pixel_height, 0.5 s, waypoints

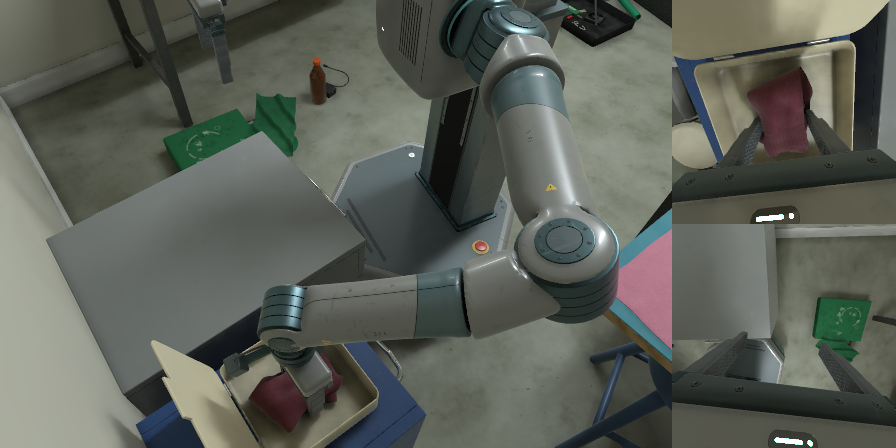R -276 703 970, 0 100 0, -45 0 89, 128. L -73 870 300, 0 100 0, -58 0 82, 76. Base. Camera 893, -1 81 59, 100 2 0

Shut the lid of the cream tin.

R215058189500500499500 L296371095500502500508 B500500500
